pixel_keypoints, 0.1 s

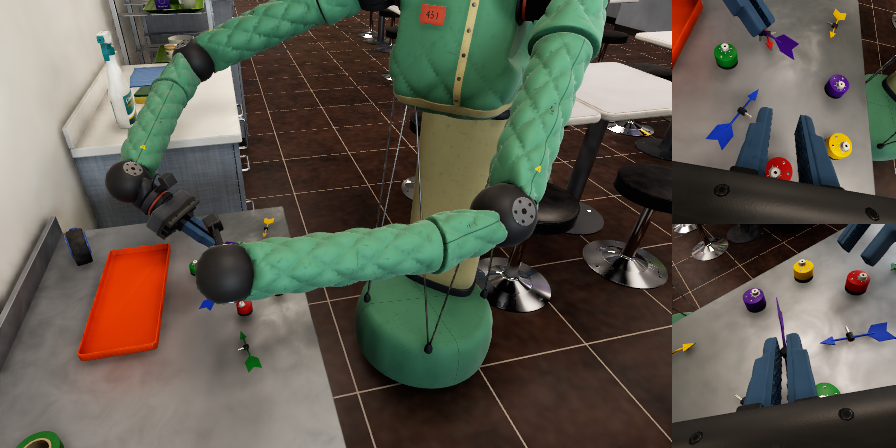R -265 35 947, 80 59 10, -25 49 -84, 7. L -192 89 844, -17 9 98, 98 -11 18, 22. Camera 639, 0 -82 -57

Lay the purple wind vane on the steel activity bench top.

R331477491383518501380525506 L395572491413569492390572494
